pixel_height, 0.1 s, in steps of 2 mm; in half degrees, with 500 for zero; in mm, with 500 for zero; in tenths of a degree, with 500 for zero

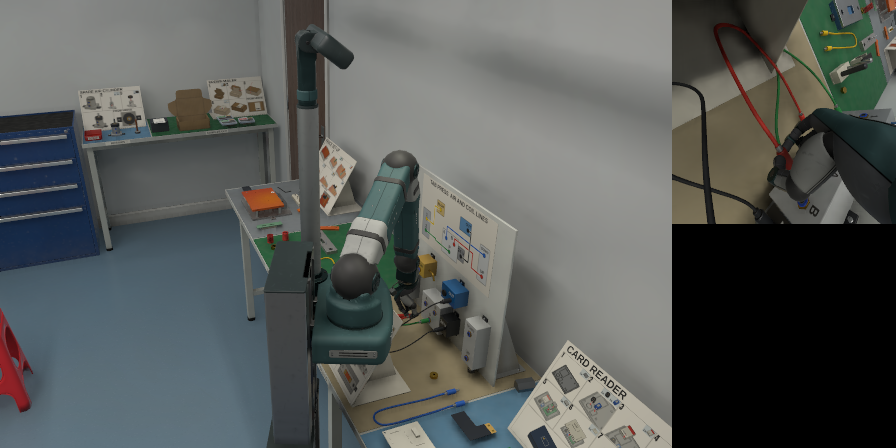R 250 1117 1577, 43 86 -29, -37 46 81, 3, tips 20 34 107, 19 58 107, 7 46 62. Base. Camera 2063, 0 44 90, 100 0 0

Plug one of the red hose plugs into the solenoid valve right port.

R418318473497503501497t500510495i502490495m500500500 B500500500
